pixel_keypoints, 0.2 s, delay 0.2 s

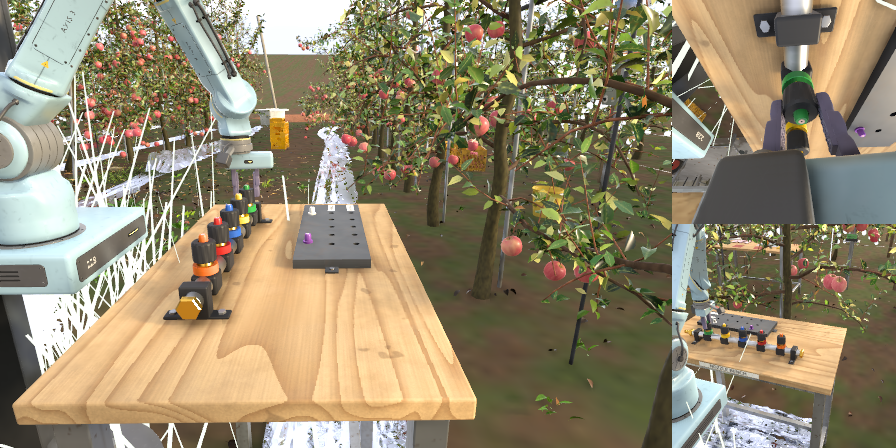R -216 -72 949, 0 95 30, 99 -5 16, 32. Camera 1155, 0 -95 -30

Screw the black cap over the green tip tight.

R402368513400446532411451493
